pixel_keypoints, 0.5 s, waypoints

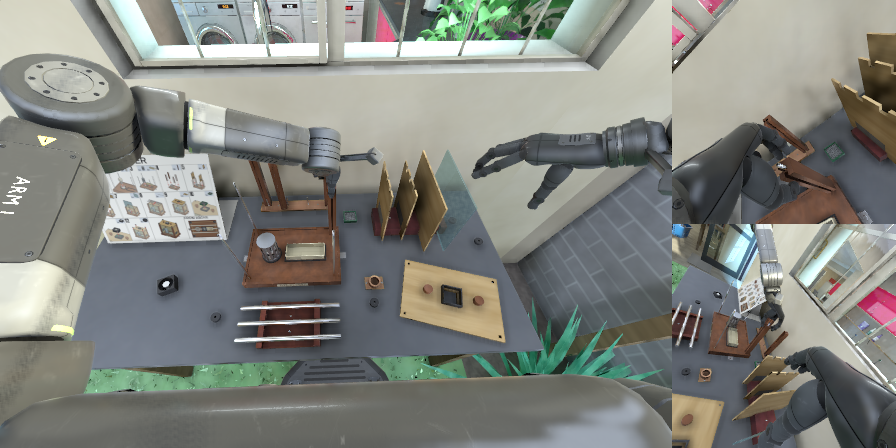R 330 -71 467, -17 48 86, -82 -55 14, 96, tips 15 -12 123, 21 106 124, 4 106 125, -13 107 122, -28 104 102. L -12 -103 650, 0 57 82, 2 82 -57, 39, tips 15 -20 124, 24 -74 126, 6 -74 125, -10 -41 66, -21 -39 60. Base. Head -2 54. Camera 712, 0 -59 -81

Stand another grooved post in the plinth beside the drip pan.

R729373499t500500500r500500500 L492344415494420431493399427t500500500i500499500m500500500r500500500l500500500 B500500500 E500500
